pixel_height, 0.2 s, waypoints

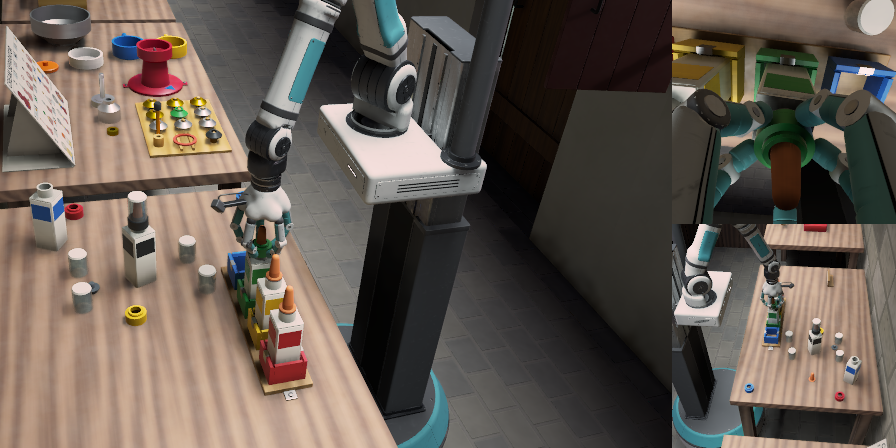R -54 914 1230, 0 100 0, 46 0 89, 40, tips 0 -27 146, 26 -9 146, 17 23 146, -16 23 146, -26 -8 146. Base. Camera 1093, 6 56 82, 99 -11 0

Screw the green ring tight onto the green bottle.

R261246175500500500501t500501500i500501500m500500500r500501500l500500500 B500500500
